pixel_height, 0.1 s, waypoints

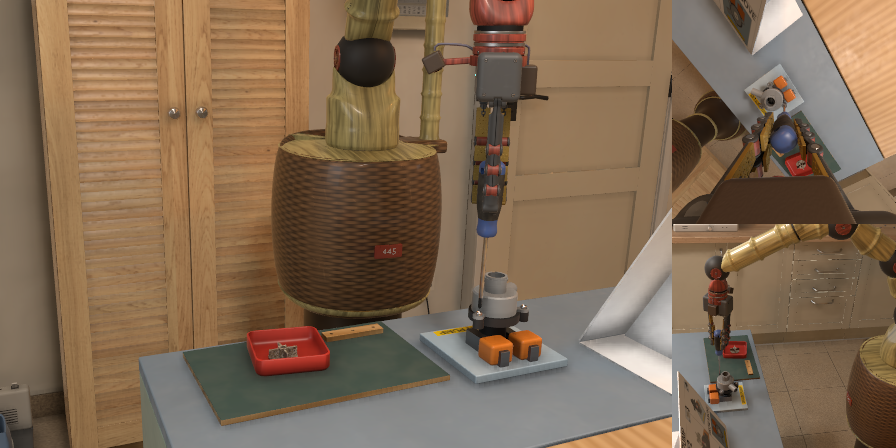R 204 201 936, 2 100 1, -15 2 -99, 31. Base. Camera 445, 0 26 97, 100 -2 0

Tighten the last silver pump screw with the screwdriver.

R489191244500444499490 B501499500
